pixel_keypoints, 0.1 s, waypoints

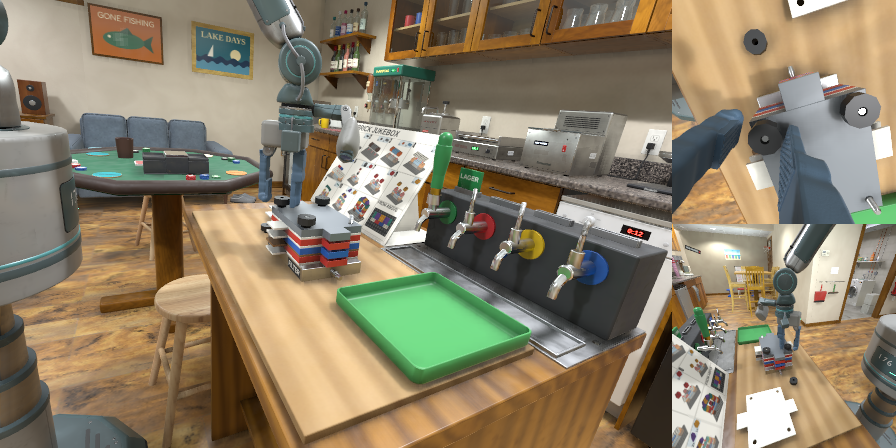R -89 -47 700, -10 95 30, 99 12 -5, 41. Camera 295, 10 -95 -30

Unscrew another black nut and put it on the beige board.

R457371499447462498459465500
